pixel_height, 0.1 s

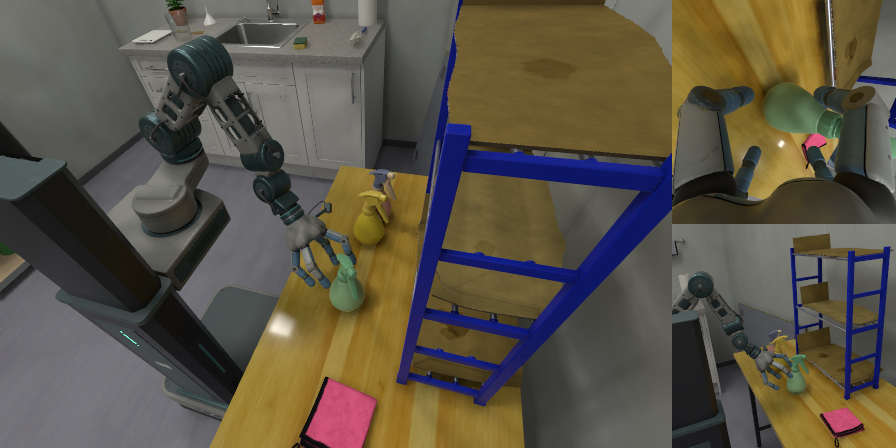R -66 688 483, 49 72 -49, -14 -49 -86, 108, tips 0 -63 157, 64 0 158, 0 64 158, -64 0 158. Camera 771, -5 73 68, 100 7 0

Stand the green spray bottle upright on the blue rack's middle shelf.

R339280062500499499501t500500500i500500500m500500500r500500500
